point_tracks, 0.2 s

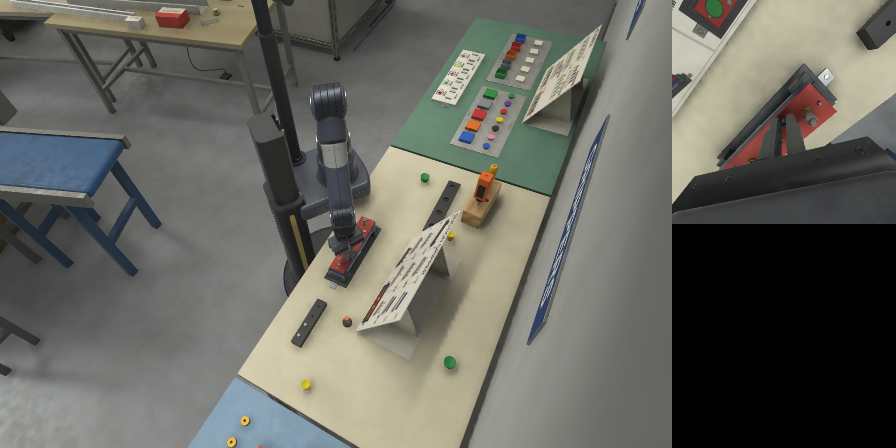R 42 110 1496, 10 60 79, -86 46 -24, 10. Base. Camera 1356, -9 -59 -81
0: (344.4, 234.7, 1.401)
1: (350.9, 252.8, 1.500)
2: (343.6, 256.8, 1.493)
base: (0.000, 0.000, 0.000)

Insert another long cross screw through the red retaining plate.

0: (344.5, 235.2, 1.403)
1: (349.7, 253.9, 1.501)
2: (344.8, 256.7, 1.496)
